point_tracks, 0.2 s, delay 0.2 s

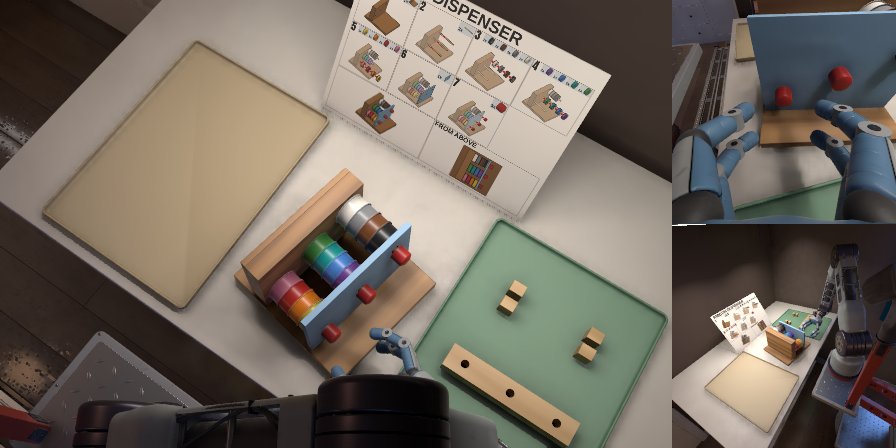R 39 205 1036, -61 -42 67, 72 -65 25, 62, tips 18 -38 146, 18 40 147, -18 38 146, -18 -38 146. Base. Camera 1124, -1 -37 -93
0: (416.2, 408.1, 0.955)
1: (341.4, 379.4, 1.025)
2: (380.1, 341.4, 1.046)
3: (0.018, -0.038, 0.146)
4: (0.018, 0.040, 0.147)
5: (-0.018, 0.038, 0.146)
6: (-0.018, -0.038, 0.146)
base: (0.000, 0.000, 0.000)

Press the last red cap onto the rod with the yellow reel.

0: (429.6, 414.9, 0.909)
1: (350.6, 384.0, 0.980)
2: (390.2, 344.9, 1.000)
3: (0.018, -0.037, 0.146)
4: (0.018, 0.038, 0.147)
6: (-0.018, -0.037, 0.146)
